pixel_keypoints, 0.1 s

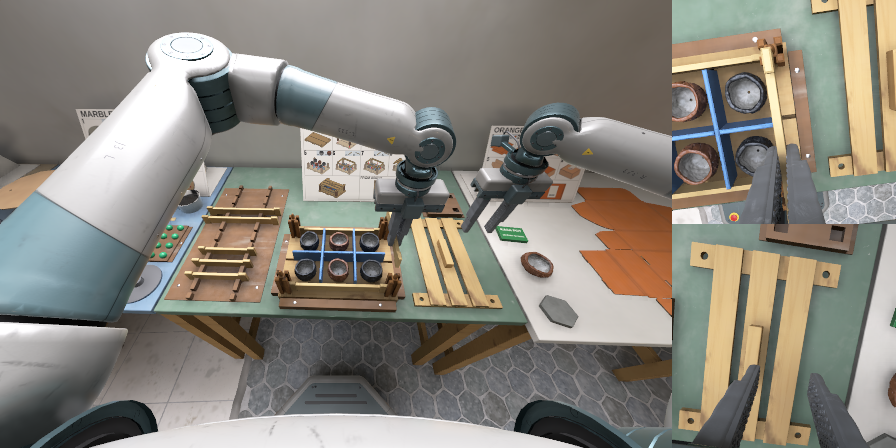R 369 7 582, 0 66 75, 100 2 -2, 50. L 141 38 540, 0 66 75, 100 2 -2, 7. Base. Head 0 49. Camera 583, 0 -66 -75

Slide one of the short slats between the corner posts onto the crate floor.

R666450500 L567479537560529531553529532 B500500500
